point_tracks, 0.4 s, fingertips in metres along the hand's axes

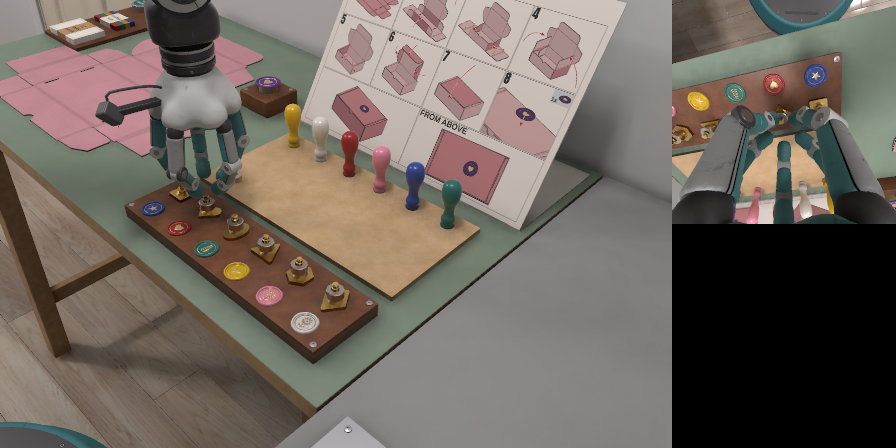R -165 -59 826, 0 79 61, 36 -57 74, 29, tips 0 -23 147, 21 -7 147, 13 18 147, -13 18 147, -21 -7 147. Camera 527, 1 -79 -61
0: (192.0, 89.1, 0.753)
1: (194.2, 186.7, 0.808)
2: (213.8, 166.8, 0.844)
3 thumb: (0.000, -0.023, 0.147)
4 index: (0.021, -0.007, 0.147)
5 middle: (0.013, 0.018, 0.147)
6 ring: (-0.013, 0.018, 0.147)
7 little: (-0.021, -0.007, 0.147)

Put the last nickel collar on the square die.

0: (217.3, 65.8, 0.815)
1: (217.5, 158.1, 0.869)
2: (234.9, 140.6, 0.906)
4 index: (0.022, -0.007, 0.147)
5 middle: (0.014, 0.019, 0.147)
7 little: (-0.022, -0.007, 0.147)
